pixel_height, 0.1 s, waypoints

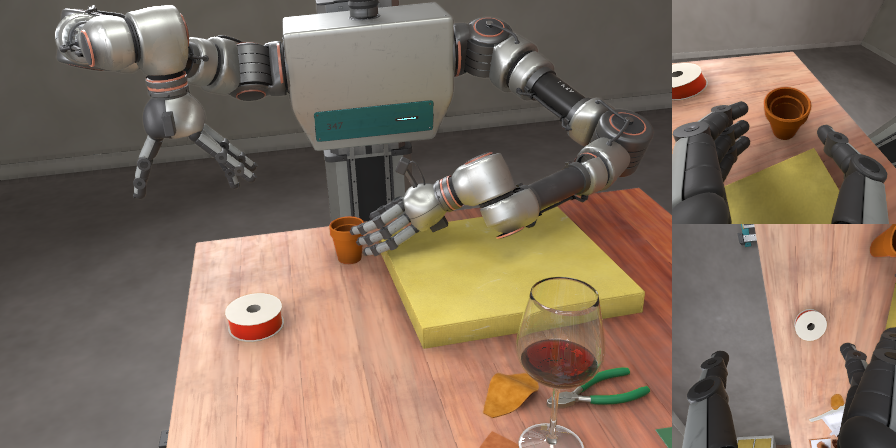R -273 439 1045, 0 100 0, 100 0 7, 126, tips 0 -76 145, 23 103 129, 0 74 147, -23 103 129. L 14 614 1189, -86 45 24, 28 0 96, 80, tips 0 49 146, 23 -49 147, 0 -49 147, -23 -49 147. Camera 687, -4 45 89, 100 8 0

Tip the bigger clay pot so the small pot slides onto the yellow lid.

R186183247t500500500i500500500r500500500 L356231059501500500494t500498500i500505500m500505500r500505500
